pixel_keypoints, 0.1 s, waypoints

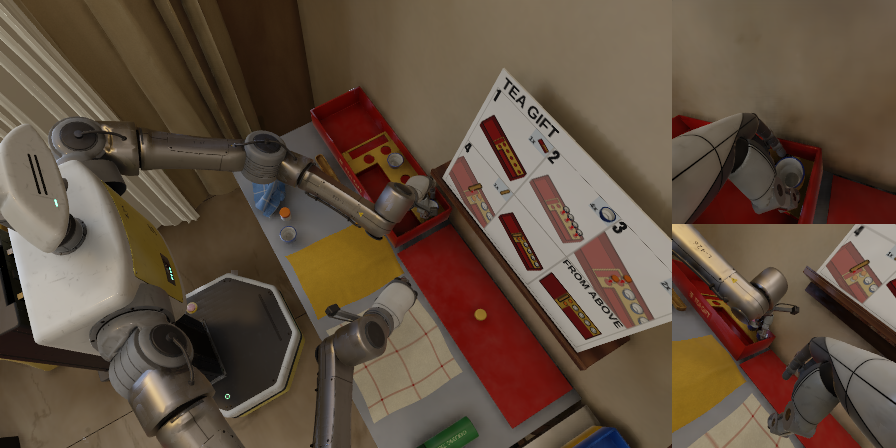R 137 177 990, 17 26 95, 63 -77 10, 35, tips 13 16 134, 16 86 136, 7 47 80, -11 43 71. L 267 -55 1203, 38 46 80, -31 88 -36, 32, tips 13 -17 134, 16 -84 135, 7 -47 80, -11 -43 71. Base. Camera 1169, -6 -39 -92

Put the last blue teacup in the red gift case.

R555603500549626500565596500t501500500i500500500m500501499r500500500 L583429482590475485594454483t500500500i500500500m500500500r500500499 B500500500
